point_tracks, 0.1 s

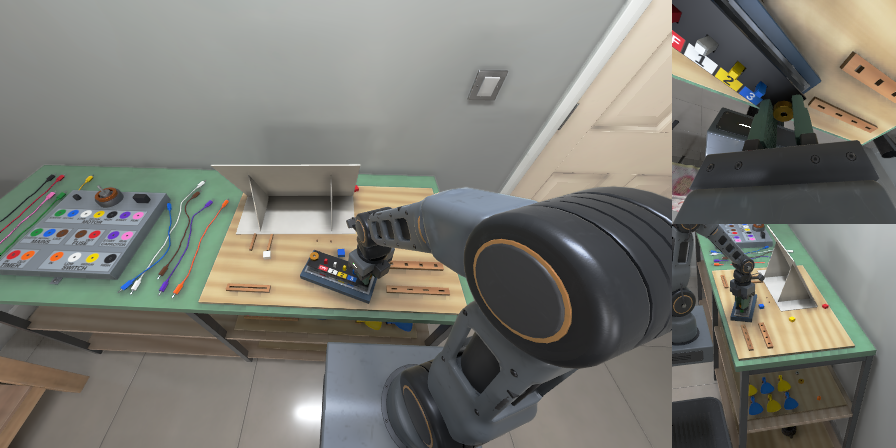R 82 127 641, 0 64 77, 81 -44 37, 22. Base. Head 2 50. Camera 661, 0 -64 -77
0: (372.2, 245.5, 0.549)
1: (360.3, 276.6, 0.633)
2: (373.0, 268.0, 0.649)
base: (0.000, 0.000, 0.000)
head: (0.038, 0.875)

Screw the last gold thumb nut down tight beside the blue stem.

0: (372.1, 245.4, 0.551)
1: (357.7, 277.8, 0.632)
2: (375.5, 267.1, 0.652)
